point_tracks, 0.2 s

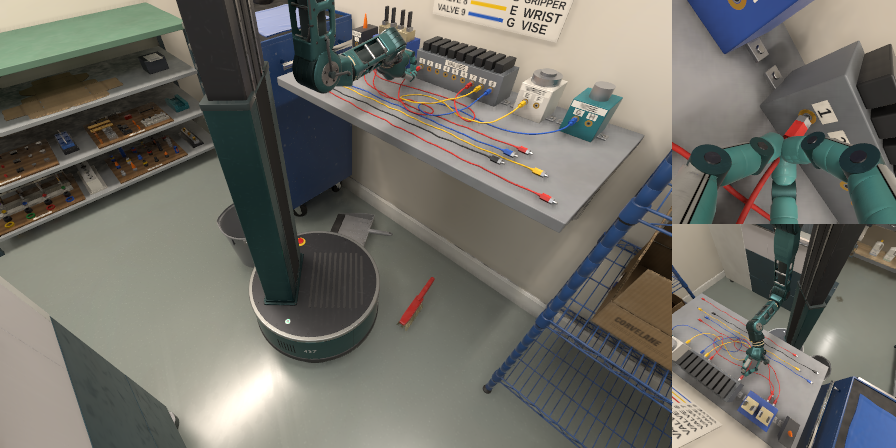R 250 -506 1124, 67 -11 73, 74 3 -68, 0, tips 0 -8 153, 5 3 148, -6 4 153. Base. Camera 1391, -3 -69 -72
0: (390.6, 61.2, 1.037)
1: (408.2, 70.7, 1.131)
2: (413.5, 69.0, 1.118)
3: (0.000, -0.008, 0.153)
4: (0.005, 0.003, 0.148)
5: (-0.006, 0.004, 0.153)
base: (0.000, 0.000, 0.000)

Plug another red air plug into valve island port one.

0: (391.8, 59.5, 1.035)
1: (409.3, 69.1, 1.130)
2: (414.7, 67.4, 1.116)
3: (0.000, -0.001, 0.150)
4: (0.005, 0.003, 0.149)
5: (0.002, -0.001, 0.148)
